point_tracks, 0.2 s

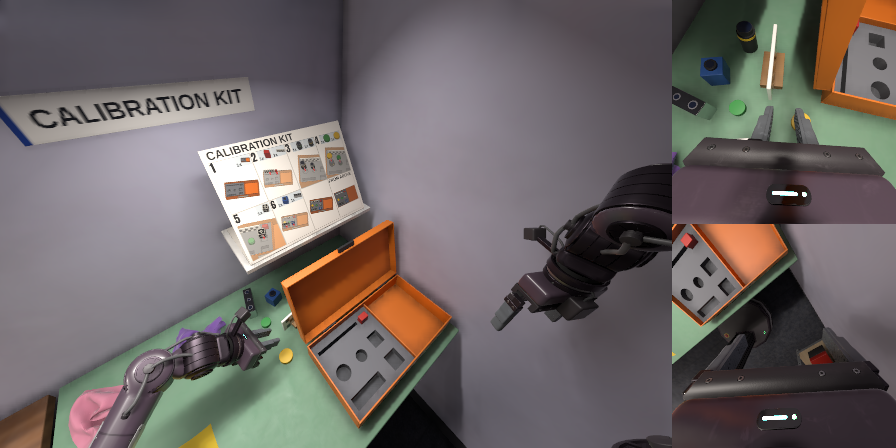R 370 184 435, 0 78 63, 99 -9 12, 110. L -186 324 639, 46 25 85, 74 42 -52, 30. Base. Head -9 39. Camera 740, 0 -78 -63
0: (565.3, 279.1, 0.360)
1: (495.1, 322.3, 0.428)
2: (554.6, 312.8, 0.443)
10: (234.4, 345.6, 0.537)
11: (275.0, 342.5, 0.626)
12: (264.7, 330.6, 0.652)
base: (0.000, 0.000, 0.000)
head: (-0.150, 0.680)

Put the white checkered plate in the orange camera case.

0: (564.7, 278.7, 0.361)
1: (494.8, 321.8, 0.429)
2: (554.2, 312.4, 0.444)
10: (240.1, 332.4, 0.568)
11: (278.0, 331.3, 0.657)
12: (268.0, 320.4, 0.683)
